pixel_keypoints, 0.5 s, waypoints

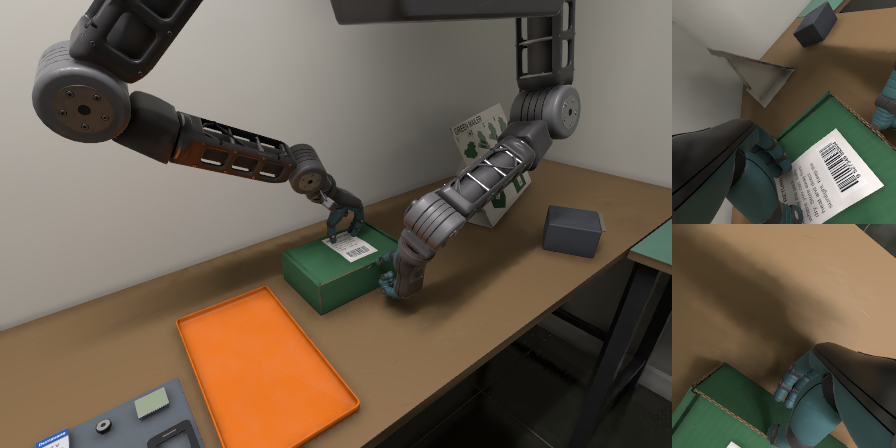R 101 102 784, -50 5 86, 29 95 11, 25, tips 14 24 124, 24 64 125, 7 65 125, -10 40 66. L 17 23 870, -7 79 60, -78 34 -53, 40, tips 14 -19 125, 23 -73 126, 6 -74 125, -10 -41 66. Base. Camera 513, -4 -89 -46

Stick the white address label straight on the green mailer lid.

R586575506544561506548580504t502510500i500500500m500500500r500500500 L518456480500530478523515484t501501501i503489501m500501500r500500500 B500500500
